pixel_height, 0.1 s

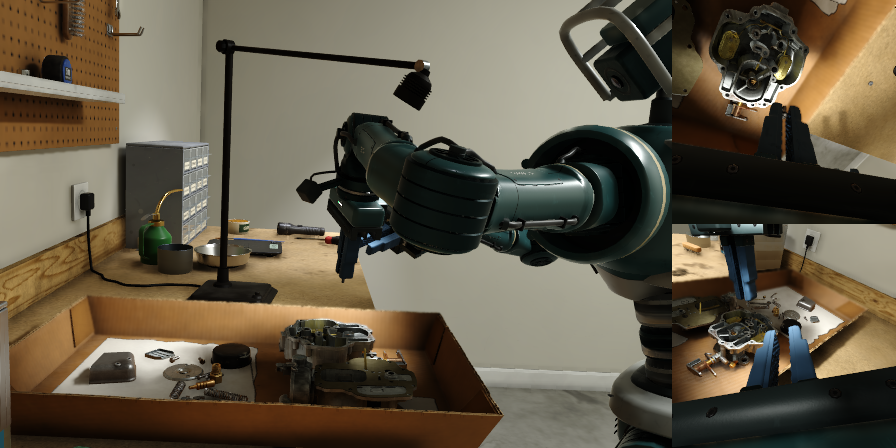R 68 192 1009, -71 21 -67, -69 -42 59, 12. L 26 208 882, -9 97 23, -33 -25 91, 6. Camera 368, 1 16 99, 100 -6 0

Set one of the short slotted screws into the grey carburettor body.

R367243176 L348273154498450487498
